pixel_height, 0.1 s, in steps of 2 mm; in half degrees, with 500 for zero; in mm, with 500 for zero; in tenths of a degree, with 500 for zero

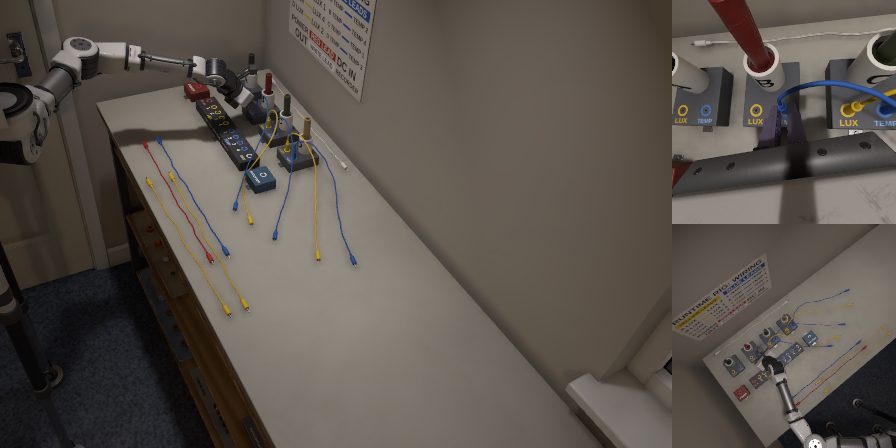R -142 1142 1696, 48 77 42, 66 0 -75, 10. Base. Camera 2047, 7 69 72, 99 -10 0

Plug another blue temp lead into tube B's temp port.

R253106453500500500511
